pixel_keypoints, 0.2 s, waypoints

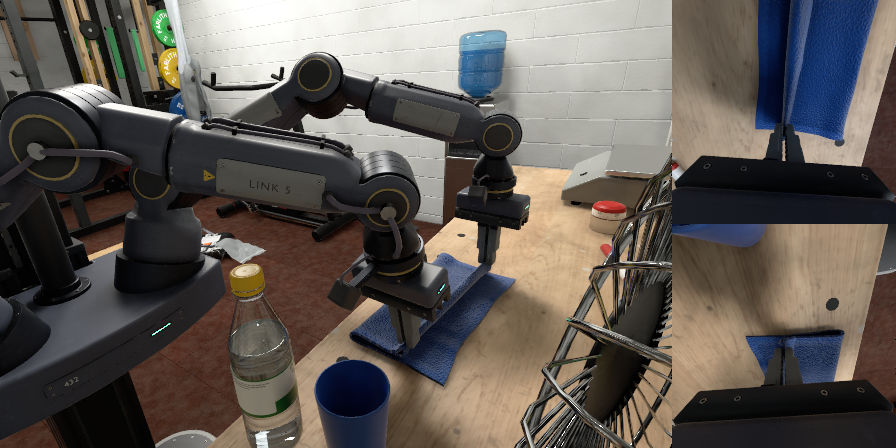R 97 150 522, 21 83 52, -76 -20 62, 3. L 275 60 705, 7 92 38, -75 -20 63, 4. Camera 1271, -7 -92 -38

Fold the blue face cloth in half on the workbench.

R569575494586681497573673492 L655462504645553502655557506
